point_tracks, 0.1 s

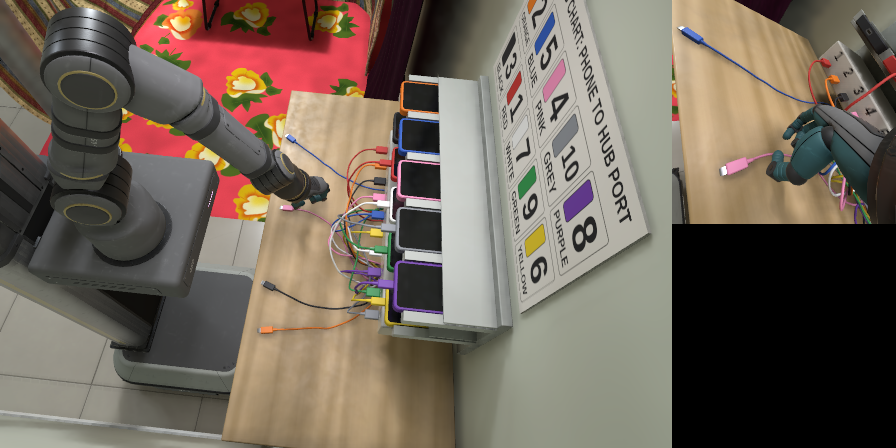R -61 -46 924, -18 48 86, 86 -35 38, 11, tips 14 23 91, 15 56 91, 5 37 63. Base. Camera 832, 4 -46 -89
0: (315.4, 170.4, 0.821)
1: (301.4, 204.6, 0.918)
2: (313.7, 200.0, 0.930)
3: (0.014, 0.023, 0.091)
4: (0.015, 0.056, 0.091)
5: (0.005, 0.037, 0.063)
base: (0.000, 0.000, 0.000)

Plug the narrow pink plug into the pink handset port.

0: (316.0, 173.8, 0.817)
1: (302.4, 206.8, 0.916)
2: (312.3, 198.7, 0.929)
3: (0.014, 0.024, 0.090)
4: (0.015, 0.056, 0.092)
